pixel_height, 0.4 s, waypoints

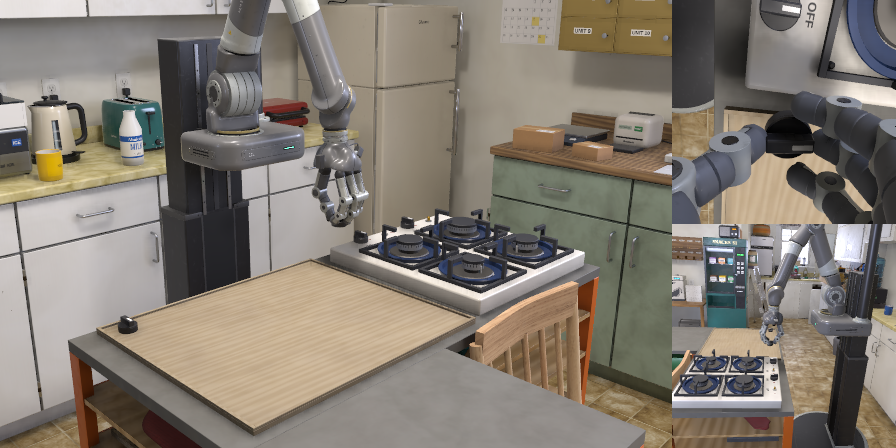R 5 504 1714, 4 100 -4, 76 -5 -65, 30, tips 0 -24 176, 30 13 176, 0 30 179, -30 14 176. Base. Camera 645, 0 30 96, 100 0 0

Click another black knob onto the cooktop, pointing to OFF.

R362203141500506500485t500512496i500501500m500480494r500500500 B500500500
